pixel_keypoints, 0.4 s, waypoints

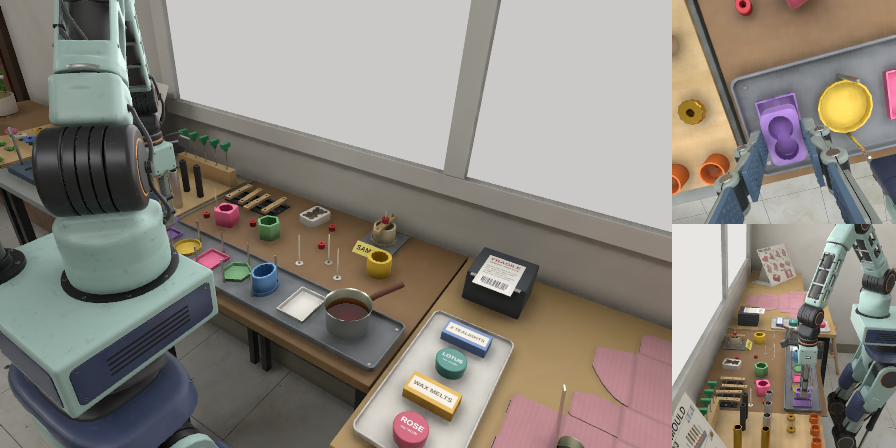R -419 -24 1098, -2 86 51, 83 30 -47, 37. Base. Camera 634, 3 -86 -52

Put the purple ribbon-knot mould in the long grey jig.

R319422505321486504334495507 B500500500
